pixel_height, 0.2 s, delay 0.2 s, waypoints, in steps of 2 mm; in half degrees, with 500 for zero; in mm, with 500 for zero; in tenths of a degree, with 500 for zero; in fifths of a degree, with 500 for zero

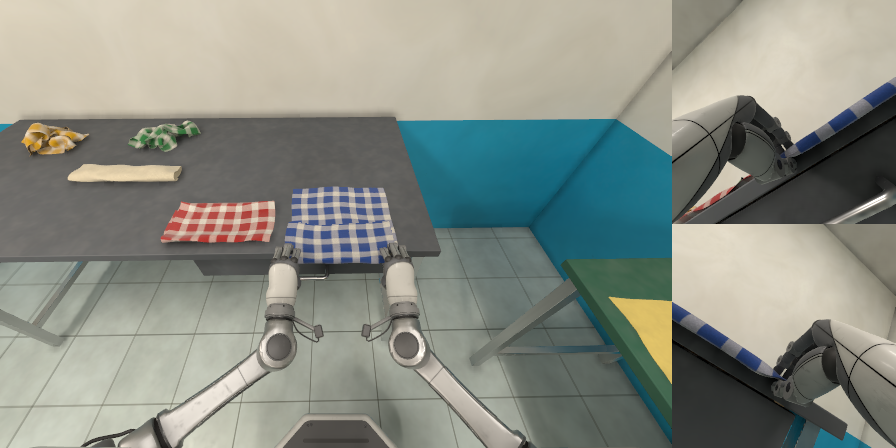R 132 583 411, -1 47 88, -1 -88 47, 6, tips 17 39 134, 25 61 136, 6 62 136, -11 60 131. L -109 583 407, -1 47 88, 0 88 -47, 9, tips 16 -37 134, 25 -61 136, 7 -63 136, -11 -60 132. Base. Head 0 48. Camera 1386, 0 74 67, 100 0 0

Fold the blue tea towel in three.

R385254402500500500494t501506500i499491499m500495499r500492500 L294256402500500500491t501493500i501508500m500509500r500508500 B500500500 E499500
